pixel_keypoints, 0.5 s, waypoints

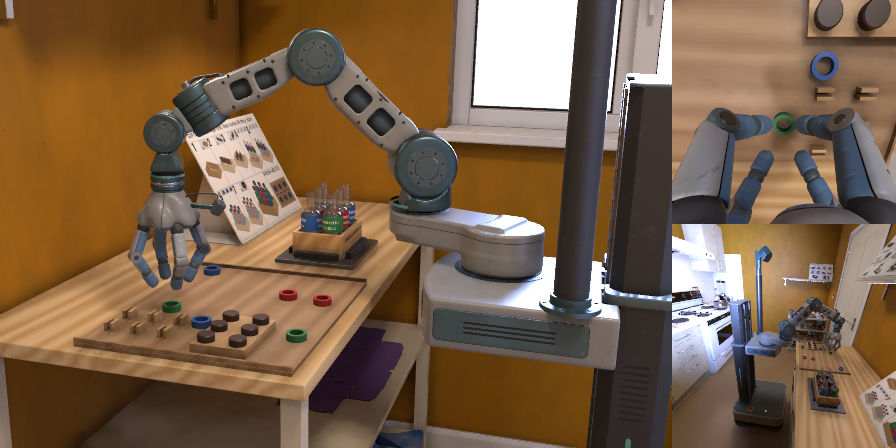R -299 93 1478, -2 97 24, -88 10 -47, 45, tips 0 -32 158, 32 0 158, 0 32 158, -32 0 158. Base. Camera 1331, 1 -97 -25

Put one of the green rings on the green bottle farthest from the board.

R334519509354610509318617508t500500500i501500500m500500500r500500500 B500500500
